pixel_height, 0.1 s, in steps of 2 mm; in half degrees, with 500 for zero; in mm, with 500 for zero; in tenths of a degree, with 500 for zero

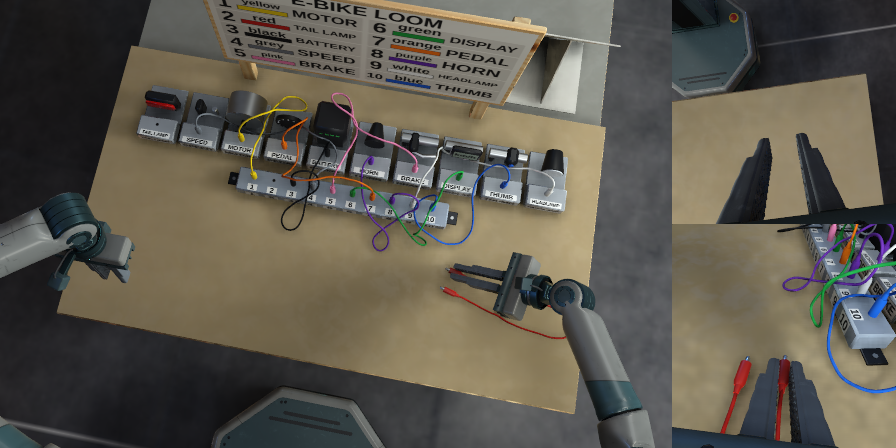R 255 1464 222, -73 62 29, 38 0 93, 12. L -437 1276 193, -4 98 -18, -98 0 18, 28. Base. Camera 2308, -1 98 22, 100 1 0

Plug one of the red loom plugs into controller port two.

R448261447497487489489 L114272516 B500500500
